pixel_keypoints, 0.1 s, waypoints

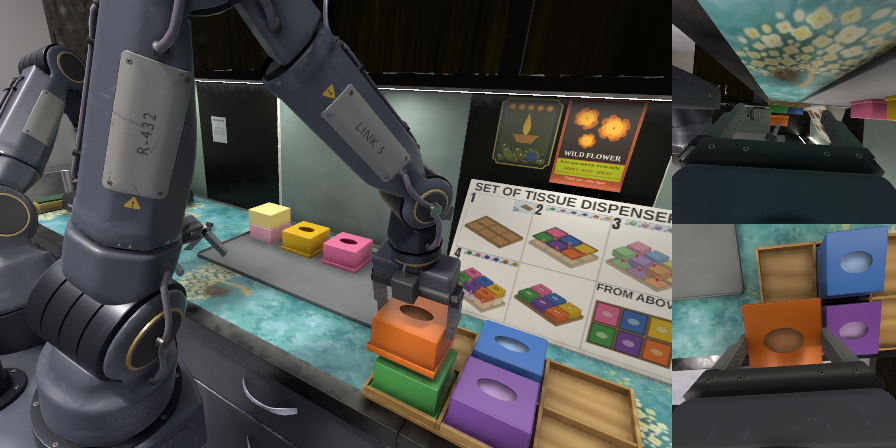R 122 142 560, 13 81 57, 84 22 -50, 100. L -311 83 846, 72 63 -27, 54 -29 79, 110. Base. Camera 462, 3 -93 -36

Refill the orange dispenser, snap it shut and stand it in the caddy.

R620564445581638447654675454 L335503500388537499342568499 B500500500
